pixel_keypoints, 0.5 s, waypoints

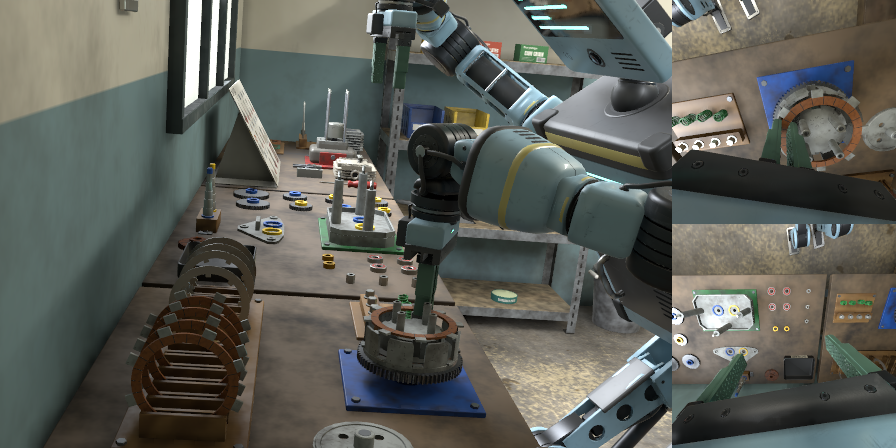R 95 -264 1418, -8 97 24, 27 25 -93, 110. L 117 108 1036, -9 97 24, -33 20 -92, 9. Base. Camera 434, 8 -97 -24

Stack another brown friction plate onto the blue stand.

R557183501 L598491500583628494590614507 B500500500
